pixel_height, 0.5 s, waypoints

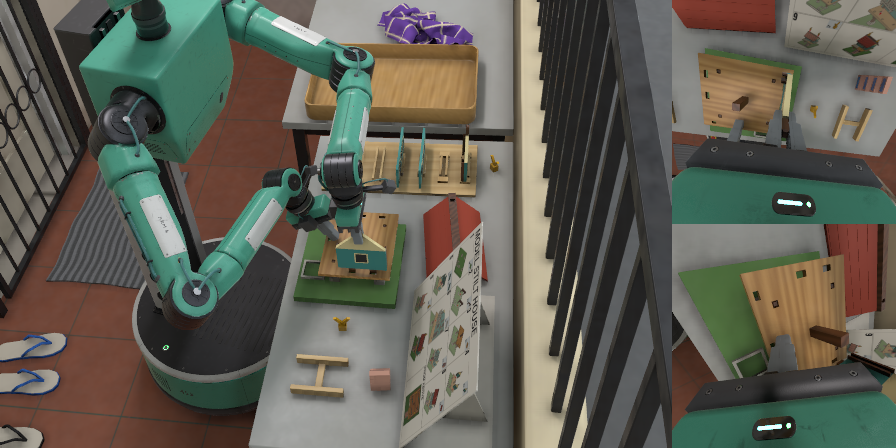R -132 1495 1338, 50 87 -2, 85 -49 -20, 0. L -65 1382 1226, 11 99 -1, -16 1 -99, 7. Base. Camera 1595, -6 74 67, 100 8 0

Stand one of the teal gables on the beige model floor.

R333235095500500501500 L358236212500500500493 B500500500
